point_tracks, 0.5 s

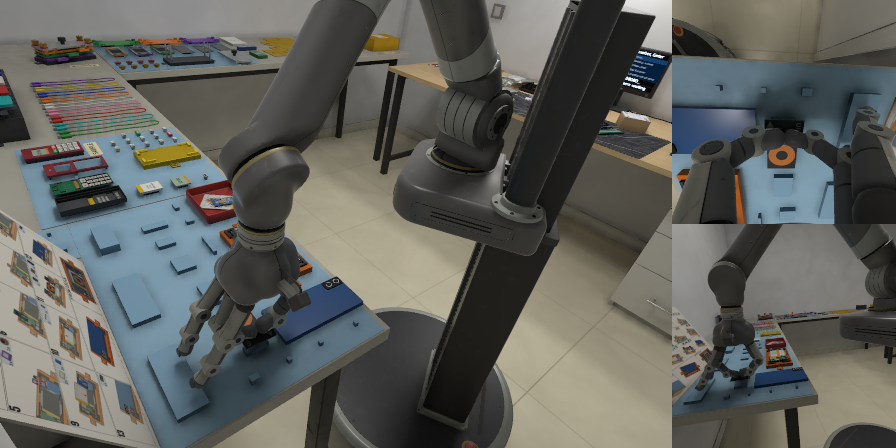R -122 165 621, -14 83 53, -78 24 -58, 0, tips 0 -11 157, 30 102 174, 0 10 160, -30 98 175. Base. Camera 534, 10 -82 -56
0: (258.3, 270.5, 0.557)
1: (261.0, 328.6, 0.626)
2: (249.3, 333.7, 0.615)
3: (0.000, -0.011, 0.157)
4: (0.030, 0.102, 0.174)
5: (0.000, 0.010, 0.160)
6: (-0.030, 0.098, 0.175)
base: (0.000, 0.000, 0.000)

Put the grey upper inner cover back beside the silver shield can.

0: (266.2, 231.8, 0.603)
1: (268.4, 289.3, 0.674)
2: (257.7, 293.5, 0.662)
3: (0.000, -0.004, 0.153)
4: (0.030, 0.109, 0.169)
5: (0.000, -0.004, 0.152)
6: (-0.030, 0.094, 0.176)
